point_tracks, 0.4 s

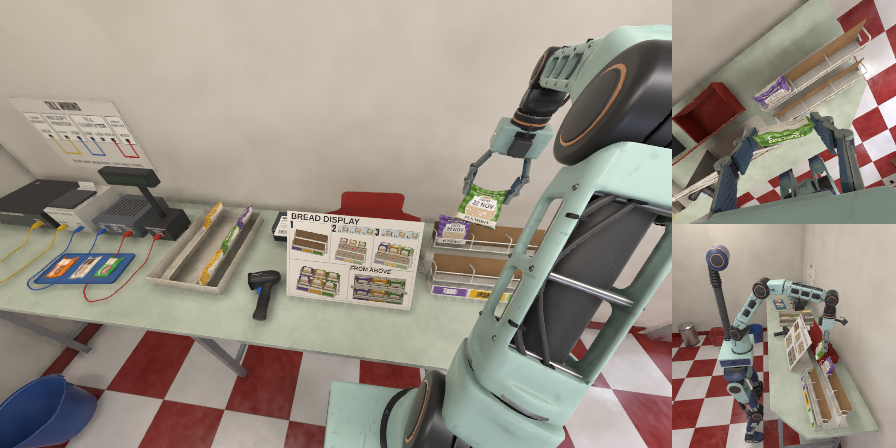R 412 -87 611, 0 71 71, 90 30 -30, 88. Base. Camera 727, 0 -72 -70
0: (510.2, 150.0, 0.526)
1: (464.6, 186.2, 0.628)
2: (508.6, 196.5, 0.595)
base: (0.000, 0.000, 0.000)

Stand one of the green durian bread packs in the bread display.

0: (550.0, 173.7, 0.546)
1: (499.9, 206.7, 0.643)
2: (542.2, 212.8, 0.624)
